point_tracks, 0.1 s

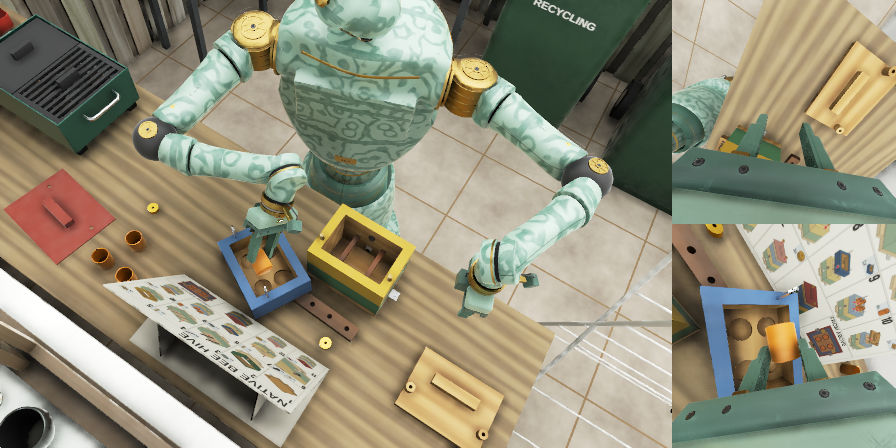R -171 68 1141, -32 83 46, -64 17 -75, 39. L 273 161 1059, -6 46 89, -27 85 -46, 46. Base. Camera 1175, 7 -46 -88
0: (273.3, 208.7, 1.085)
1: (268.8, 250.5, 1.163)
2: (249.2, 256.2, 1.118)
10: (483.3, 279.2, 0.952)
11: (462.6, 314.5, 1.044)
12: (467.4, 285.7, 1.074)
base: (0.000, 0.000, 0.000)

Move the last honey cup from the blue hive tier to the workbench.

0: (271.7, 208.0, 1.084)
1: (265.8, 250.0, 1.160)
2: (248.2, 255.4, 1.118)
10: (483.4, 279.3, 0.952)
11: (462.6, 314.5, 1.044)
12: (467.4, 285.8, 1.074)
